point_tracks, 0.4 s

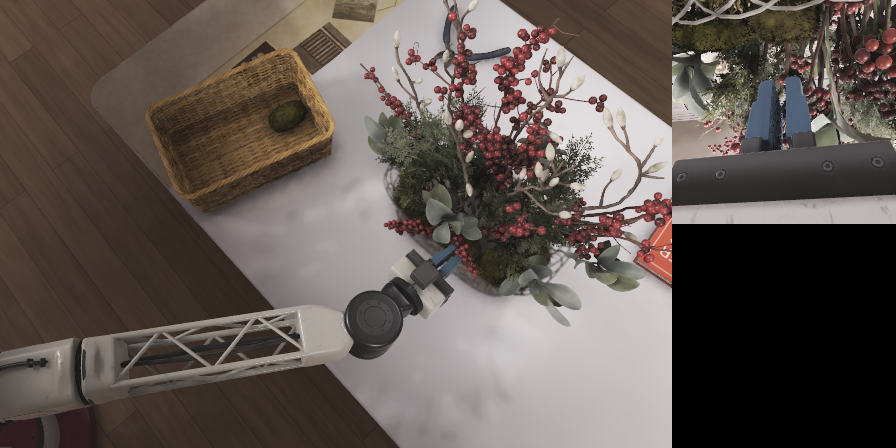R 196 58 930, 76 -55 36, -65 -69 33, 8. Camera 1124, -5 -33 -94
0: (399.7, 299.1, 0.887)
1: (456.0, 263.1, 0.925)
2: (444.2, 251.5, 0.934)

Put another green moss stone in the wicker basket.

0: (399.2, 290.8, 0.888)
1: (454.0, 256.3, 0.931)
2: (445.7, 248.0, 0.938)
